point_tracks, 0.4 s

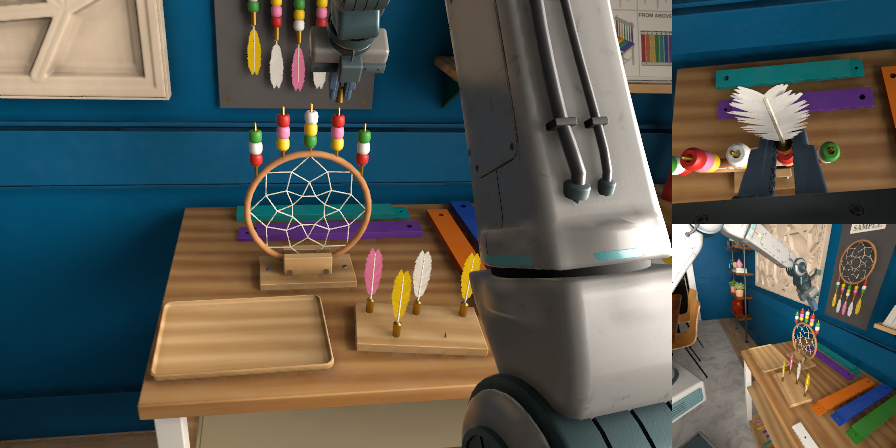R 7 -216 888, -11 40 91, 99 -2 13, 12. Base. Camera 590, 5 -88 -48
0: (349.1, 37.6, 0.779)
1: (329.3, 89.8, 0.886)
2: (348.7, 90.0, 0.890)
base: (0.000, 0.000, 0.000)

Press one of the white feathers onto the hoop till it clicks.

0: (348.9, 43.9, 0.783)
1: (332.8, 95.1, 0.891)
2: (344.9, 95.2, 0.894)
